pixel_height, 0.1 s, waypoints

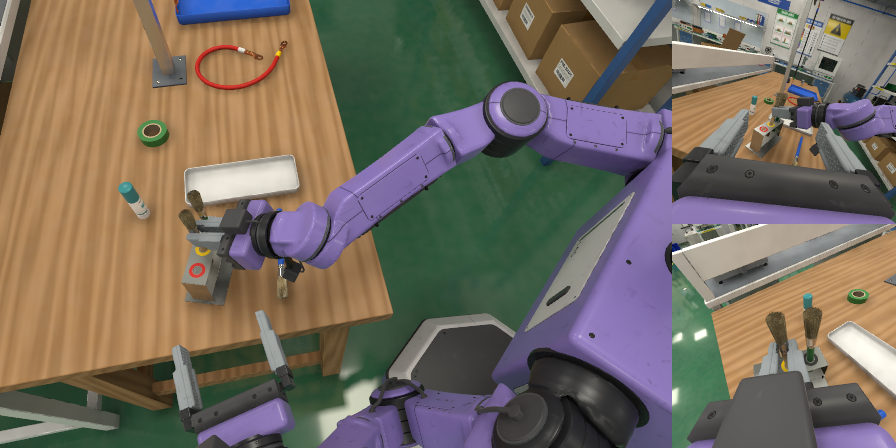R -195 607 316, -88 42 22, 25 0 97, 14. L -119 526 129, -38 7 92, 92 -12 38, 94. Camera 750, 3 87 49, 100 -3 0

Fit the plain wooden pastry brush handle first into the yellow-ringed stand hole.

R201234136500500500486 L223339224
